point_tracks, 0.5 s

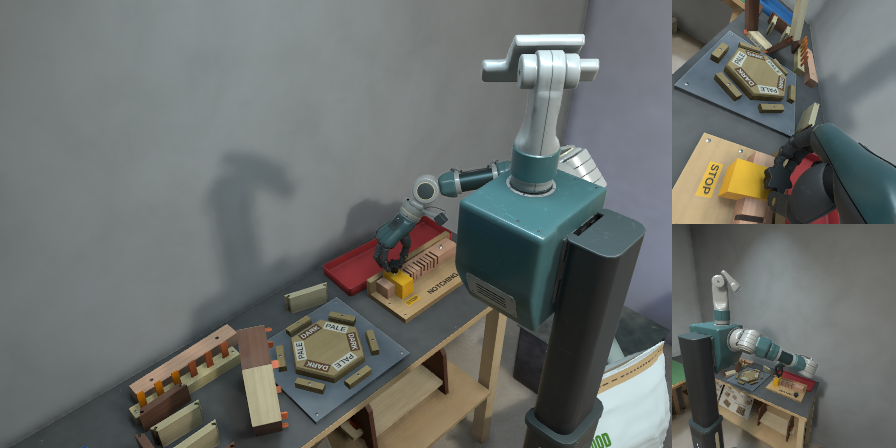R 156 105 1686, 5 81 59, -91 29 -31, 29, tips 14 24 124, 24 68 126, 5 67 125, -10 40 60, -21 40 55. Base. Camera 1186, -5 -81 -59
0: (392.9, 226.3, 1.616)
1: (400.8, 259.4, 1.694)
2: (384.9, 265.0, 1.679)
3: (0.014, 0.024, 0.124)
4: (0.024, 0.068, 0.126)
5: (0.005, 0.067, 0.125)
6: (-0.010, 0.040, 0.060)
7: (-0.021, 0.040, 0.055)
base: (0.000, 0.000, 0.000)

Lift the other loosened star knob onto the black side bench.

0: (393.2, 225.0, 1.615)
1: (394.3, 257.3, 1.698)
2: (392.1, 265.2, 1.671)
3: (0.020, 0.065, 0.106)
4: (0.020, 0.042, 0.117)
5: (0.005, 0.046, 0.115)
6: (-0.010, 0.042, 0.056)
7: (-0.022, 0.042, 0.051)
base: (0.000, 0.000, -0.001)
